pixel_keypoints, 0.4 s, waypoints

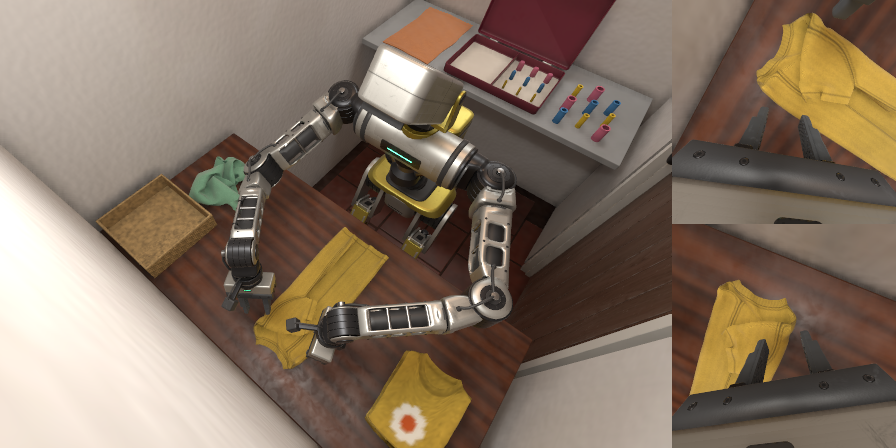R -203 217 901, 1 74 67, -100 -4 6, 45. L -51 288 852, -31 45 84, 31 -79 54, 42. Base. Camera 1811, 3 -51 -86

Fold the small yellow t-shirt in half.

R411594524432636522408638518 L481679534467672525466711529 B500500500
